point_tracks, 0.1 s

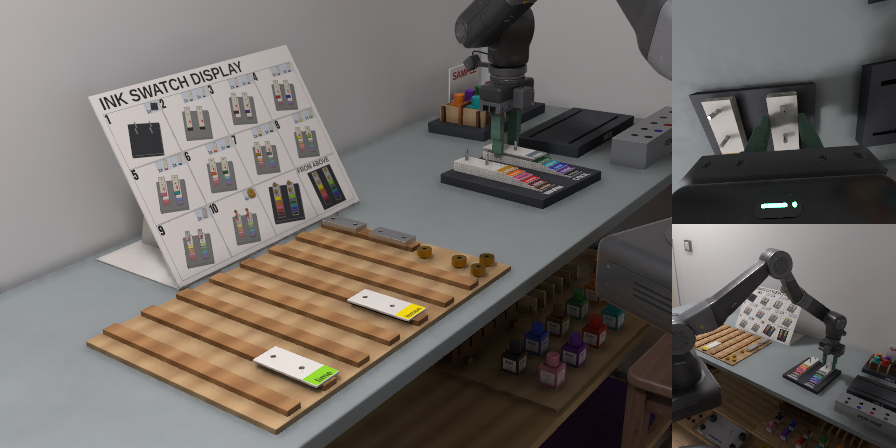R 320 -151 1726, 4 93 37, 70 -29 65, 39. Base. Camera 566, -4 -93 -37
0: (506.3, 80.7, 1.682)
1: (495.4, 146.9, 1.707)
2: (513.5, 139.6, 1.746)
base: (0.000, 0.000, 0.000)

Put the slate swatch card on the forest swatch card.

0: (505.8, 82.0, 1.683)
1: (500.8, 145.7, 1.721)
2: (507.2, 143.1, 1.735)
